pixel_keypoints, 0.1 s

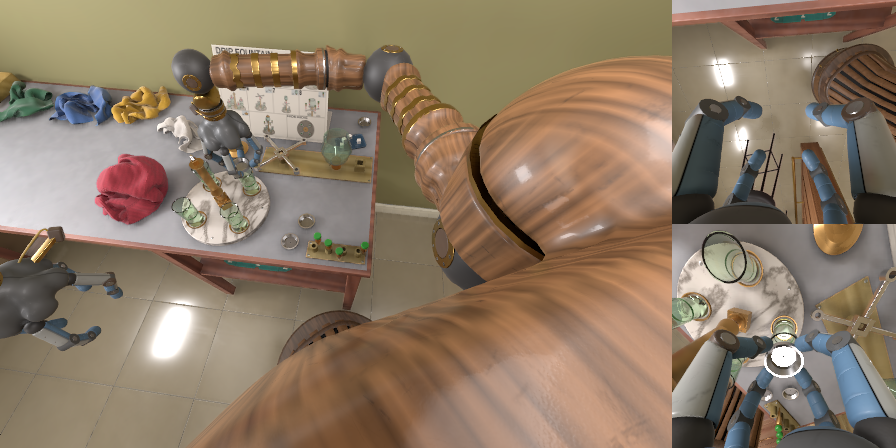R -299 -188 779, 0 47 88, 99 -11 6, 51, tips 0 -35 178, 35 0 178, 0 36 178, -36 0 178. L -534 179 535, 0 47 88, 83 -49 26, 90, tips 0 55 179, 55 0 179, 0 -55 179, -55 0 179. Base. Camera 1608, 0 -47 -88

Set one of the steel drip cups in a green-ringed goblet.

R390367514395412513413410512t500507498i490500496m500490496r510500496 L190605499278603498225645501t500500500i500500501m500500501r500500501 B500500500
